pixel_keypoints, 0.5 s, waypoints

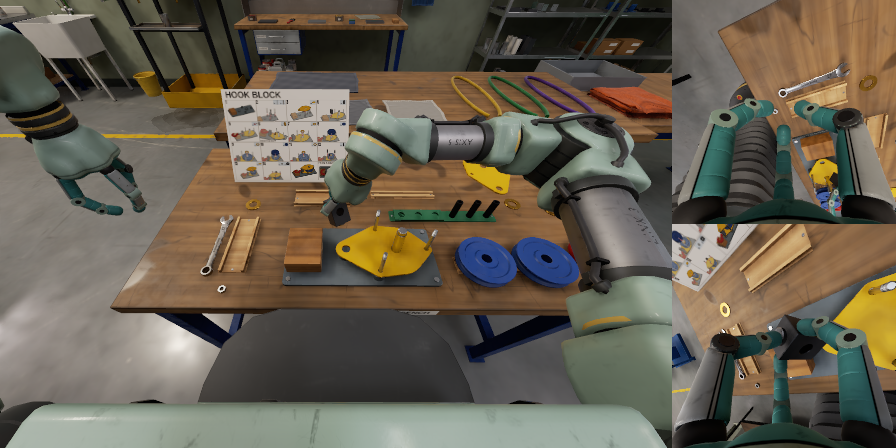R -2 -60 534, -26 22 94, 44 89 -8, 29, tips 0 -11 141, 27 10 145, -26 10 146. L -406 -41 439, 0 64 77, -17 -76 63, 28, tips 0 22 146, 19 -11 147, -19 -11 146. Base. Head 0 50. Camera 1365, 0 -64 -77

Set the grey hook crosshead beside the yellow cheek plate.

R553465535506478460515493493t500504498i452487464m547487465 L238385499297457495288478504t500500500i500500500m500501500
